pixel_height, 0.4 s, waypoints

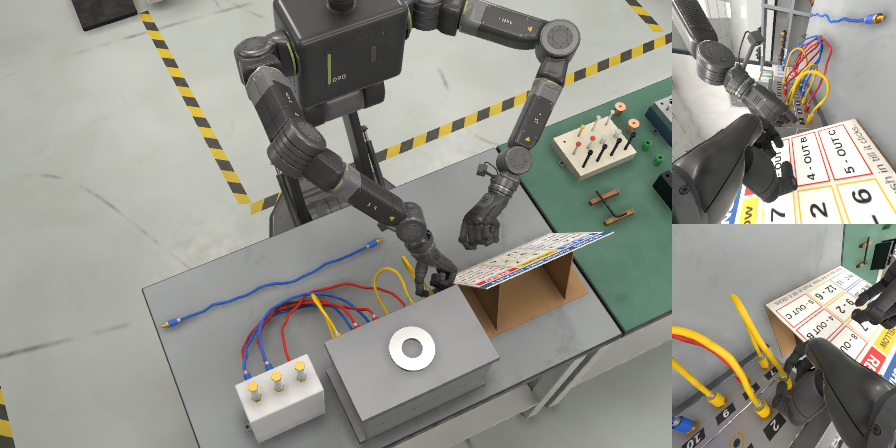R 212 1617 701, -6 66 -75, 78 50 38, 4, tips 19 33 106, 19 58 108, 6 45 63, -10 43 56, -22 42 51. L 336 1586 813, 13 68 -72, 88 26 40, 12, tips 18 -28 106, 17 -66 108, 7 -43 74, -10 -40 66, -21 -39 60. Base. Camera 1745, -1 87 49, 100 1 0

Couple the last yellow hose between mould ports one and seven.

R431299130500500500496t502520489i504481486m500500500r500499500l501499501 L481249158500500500501t500500501i500500500m500500500r500500500l500500500 B500500500
